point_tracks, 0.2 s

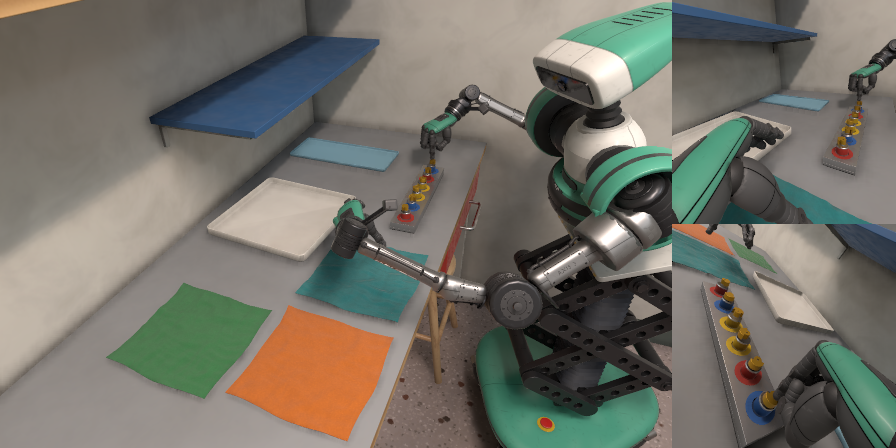R 308 -219 1517, -12 91 39, -90 6 -43, 0, tips 21 44 80, 17 48 125, 6 44 74, -10 40 66, -22 39 59. L 83 1 1141, 47 31 83, 42 75 -51, 96, tips 15 12 123, 21 -106 124, 4 -106 125, -12 -107 122, -28 -104 102. Base. Camera 760, -5 -83 -56
0: (439.4, 117.0, 1.470)
1: (434.1, 154.6, 1.521)
2: (429.0, 154.6, 1.513)
3: (0.021, 0.044, 0.080)
4: (0.017, 0.048, 0.125)
5: (0.006, 0.044, 0.074)
6: (-0.010, 0.040, 0.066)
7: (-0.022, 0.039, 0.059)
10: (347.4, 206.6, 1.042)
11: (381.1, 241.8, 1.111)
12: (358.9, 205.8, 1.171)
13: (0.015, 0.012, 0.123)
14: (0.021, -0.106, 0.124)
15: (0.004, -0.106, 0.125)
16: (-0.012, -0.107, 0.122)
17: (-0.028, -0.104, 0.102)
base: (0.000, 0.000, 0.000)

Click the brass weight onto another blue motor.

0: (439.2, 118.3, 1.472)
1: (434.0, 155.7, 1.524)
2: (428.9, 155.8, 1.515)
4: (0.017, 0.048, 0.124)
6: (-0.010, 0.040, 0.067)
10: (347.4, 206.7, 1.042)
11: (381.1, 241.9, 1.111)
12: (358.8, 205.8, 1.171)
